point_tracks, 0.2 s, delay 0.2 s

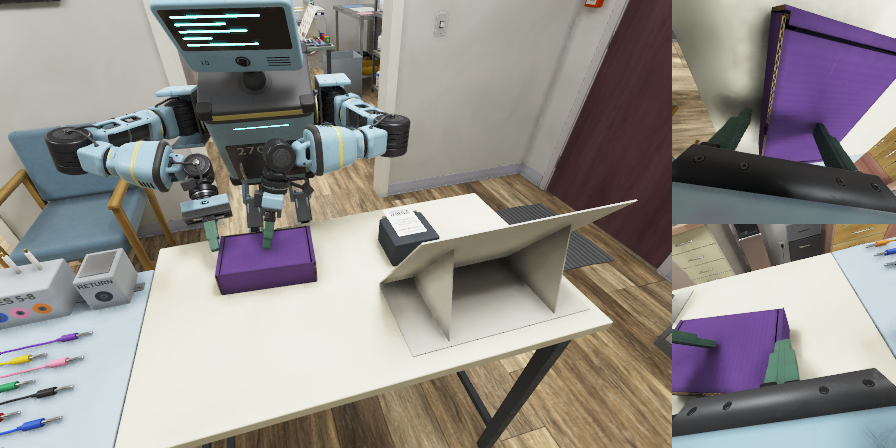R -294 53 805, 29 92 -28, -94 23 -24, 0. L -173 30 850, -19 92 35, 14 38 -92, 86. Base. Camera 618, -2 -78 -62
0: (204.6, 200.5, 0.839)
1: (218.0, 243.9, 0.808)
2: (209.5, 245.9, 0.803)
10: (273.1, 189.9, 0.809)
11: (266.0, 243.6, 0.802)
12: (268.2, 226.6, 0.899)
base: (0.000, 0.000, 0.000)

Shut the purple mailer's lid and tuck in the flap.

0: (203.0, 196.9, 0.829)
1: (216.4, 241.2, 0.801)
2: (207.8, 243.2, 0.796)
10: (270.3, 176.6, 0.788)
11: (263.3, 231.6, 0.782)
12: (265.7, 215.3, 0.879)
